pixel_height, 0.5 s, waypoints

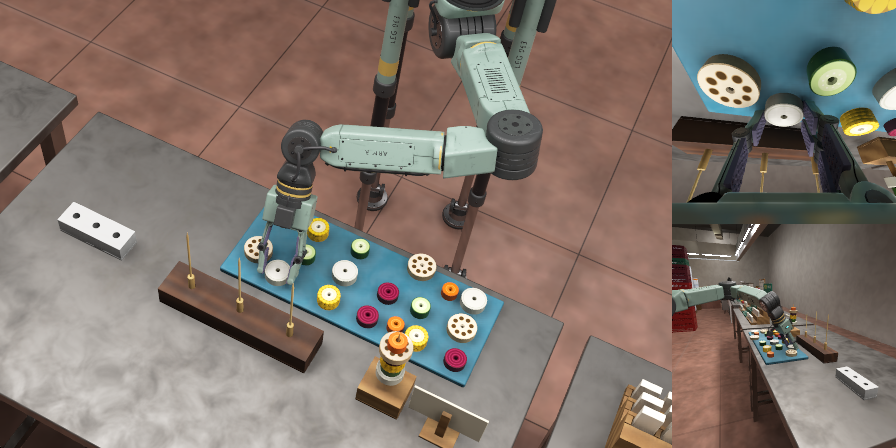R 3 1416 969, -13 87 -48, 96 0 -27, 46. Base. Camera 1457, 6 80 60, 100 -8 0

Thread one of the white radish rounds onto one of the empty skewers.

R262240121500512500496 B500500500
